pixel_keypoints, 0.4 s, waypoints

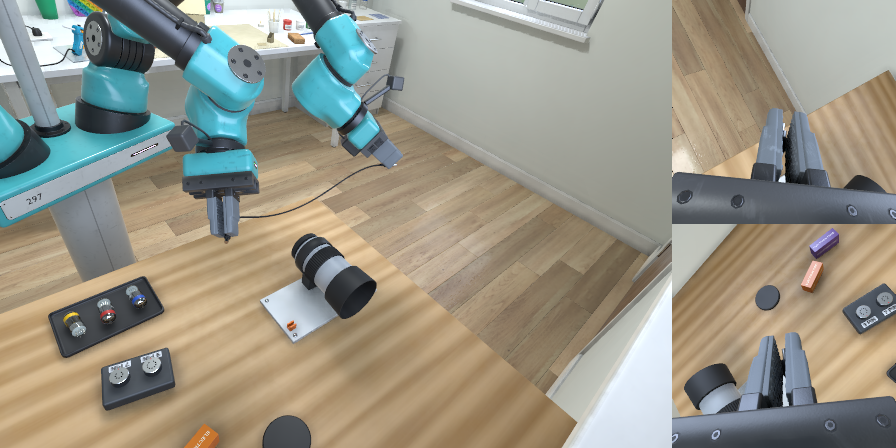R -156 4 528, 9 98 -16, -100 9 -3, 7. L 108 -133 741, 71 57 41, 8 52 -85, 8. Camera 599, 13 -76 -64

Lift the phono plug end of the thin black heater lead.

R418460387401600371388595388 L551387431593444466587438457
